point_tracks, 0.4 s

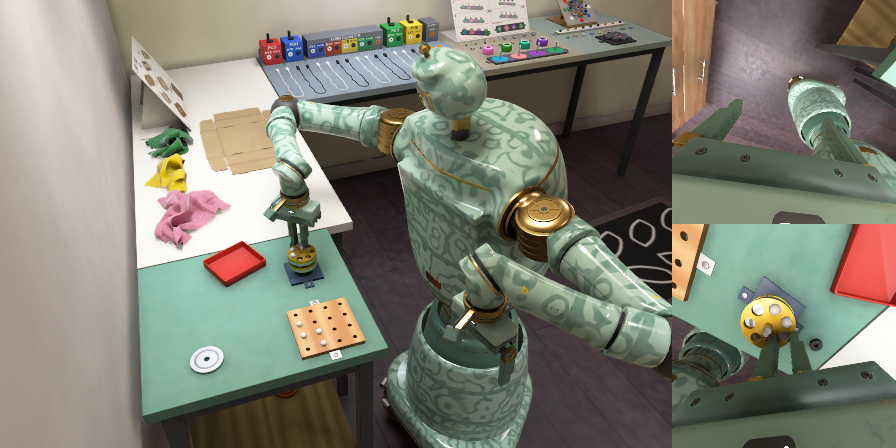R -92 44 1378, 4 81 59, -91 -21 35, 17. L 262 238 994, 11 78 62, -50 -50 71, 110. Base. Camera 924, -4 -81 -59
0: (294.4, 200.8, 1.307)
1: (305.1, 242.0, 1.372)
2: (292.0, 238.7, 1.385)
10: (483.1, 309.1, 0.920)
11: (455.9, 331.1, 1.041)
12: (505.1, 378.9, 0.948)
base: (0.000, 0.000, 0.000)

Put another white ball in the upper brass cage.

0: (292.3, 198.1, 1.254)
1: (304.8, 241.1, 1.318)
2: (288.6, 237.7, 1.332)
